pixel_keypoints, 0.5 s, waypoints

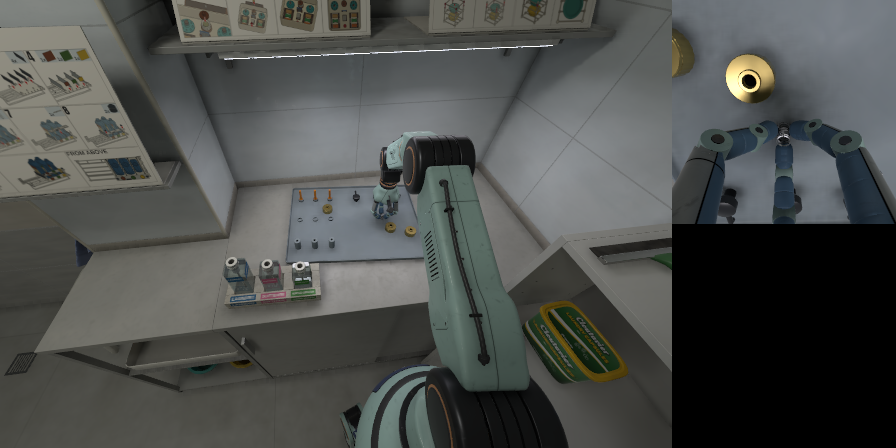R 178 -38 971, 0 66 76, -87 -37 32, 14, tips 0 -16 146, 13 7 147, -13 8 147. Base. Camera 1561, 0 -65 -76

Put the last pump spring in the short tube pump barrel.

R549449500547485502543483498t500509497i489493495m511493495 B500500500
